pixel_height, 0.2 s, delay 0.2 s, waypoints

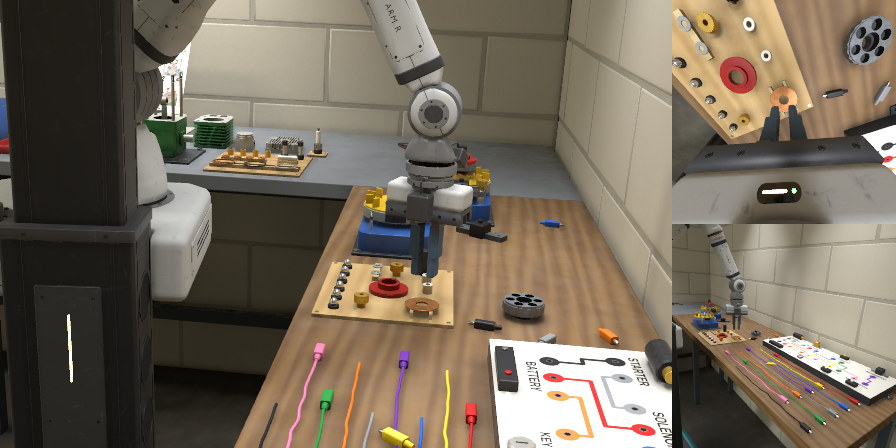R 142 406 1176, 0 100 0, 89 0 -45, 13. Base. Camera 473, 1 28 96, 100 -4 0

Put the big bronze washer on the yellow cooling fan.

R423275054500500500540 B500500500
